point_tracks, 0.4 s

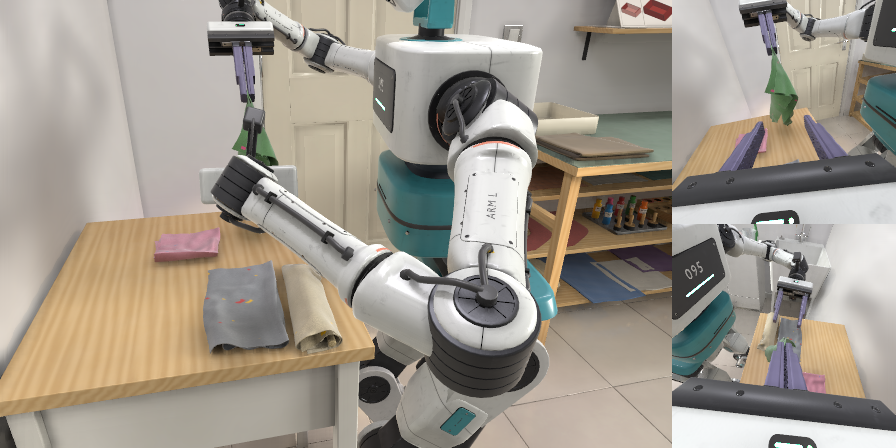R -167 -246 927, 17 89 -42, -98 9 -20, 2. L -137 -72 817, -13 -12 98, 99 -5 12, 74. Base. Camera 1270, 0 -91 -41
0: (240.9, 45.4, 0.977)
1: (252.4, 92.5, 0.929)
2: (240.4, 92.9, 0.925)
10: (249.6, 182.6, 0.699)
11: (281.1, 178.7, 0.823)
12: (224.1, 181.0, 0.811)
base: (0.000, 0.000, 0.000)

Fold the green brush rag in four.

0: (241.0, 45.3, 0.977)
1: (251.9, 92.3, 0.929)
2: (241.2, 92.7, 0.925)
10: (218.7, 174.0, 0.707)
11: (267.6, 169.9, 0.822)
12: (212.6, 168.3, 0.828)
